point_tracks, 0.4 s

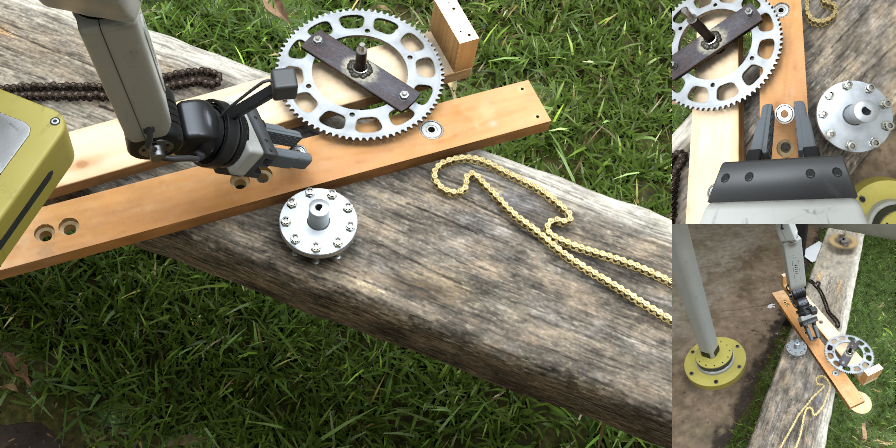R -46 -81 1178, 70 9 71, 38 80 -47, 21. Camera 1468, 4 -52 -85
0: (206.3, 132.1, 1.093)
1: (286.3, 133.8, 1.187)
2: (299.9, 162.5, 1.168)

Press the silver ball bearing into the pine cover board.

0: (191.2, 141.4, 1.098)
1: (275.3, 148.4, 1.188)
2: (282.0, 162.4, 1.179)
